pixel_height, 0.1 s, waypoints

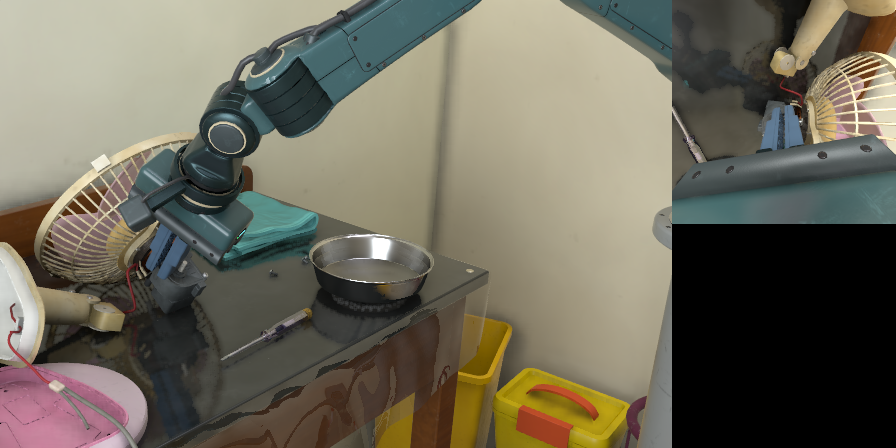R -169 353 810, -40 82 41, -82 -52 24, 5. Camera 426, 1 35 94, 100 -4 0

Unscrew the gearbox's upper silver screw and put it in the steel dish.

R162261072500500500502
